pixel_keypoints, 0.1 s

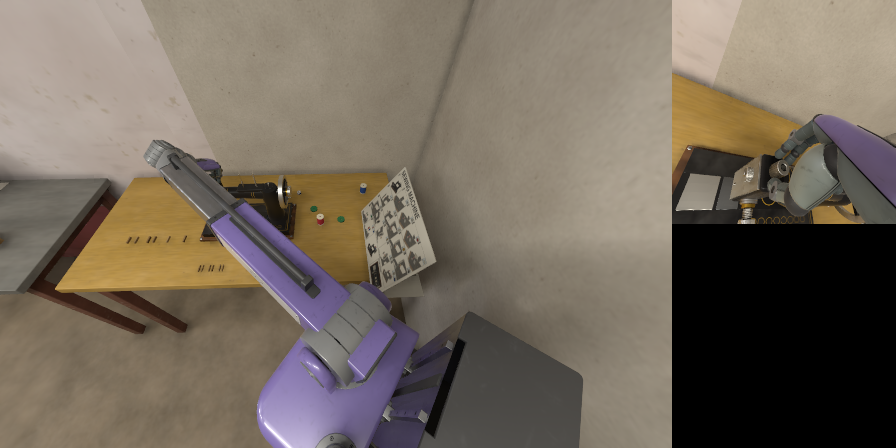R -463 -156 911, 1 62 78, 40 -72 57, 25, tips 15 27 121, 24 67 122, 6 68 123, -8 29 69, -17 31 59. Base. Head -55 52. Camera 1669, 0 -61 -79

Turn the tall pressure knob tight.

R363397498376443497378430500t500500501i500500501m500500500r499502508l500500510 B500500500
